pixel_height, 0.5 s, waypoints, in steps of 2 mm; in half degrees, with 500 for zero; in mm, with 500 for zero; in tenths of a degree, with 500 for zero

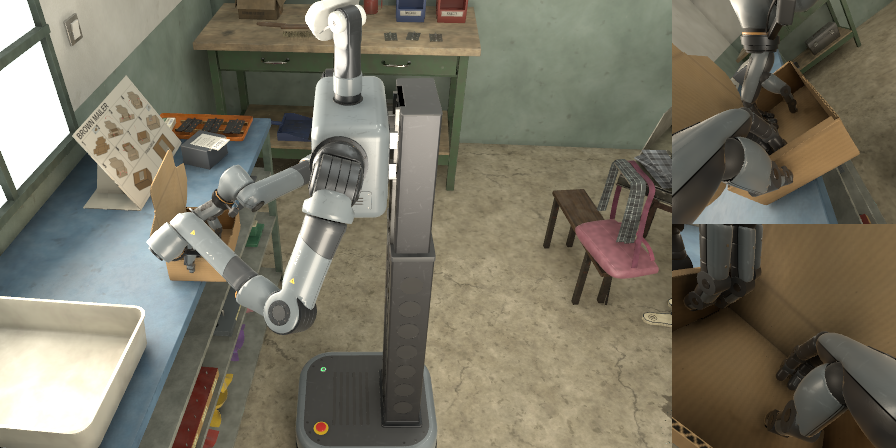R -401 1122 1386, -2 100 -1, -100 -2 -5, 36, tips 16 20 124, 26 74 125, 6 73 125, -15 73 121. L -407 1087 1235, -2 100 10, 5 10 -99, 4, tips 14 -44 123, 25 -63 123, 6 -66 123, -14 -67 121. Base. Camera 1981, -1 61 79, 100 2 0

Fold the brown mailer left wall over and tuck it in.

R206244422500500500482t503513498i500498500m500499500r500500500 L193269440477501500496t507472486i499510496m500502500r500505499 B500500500
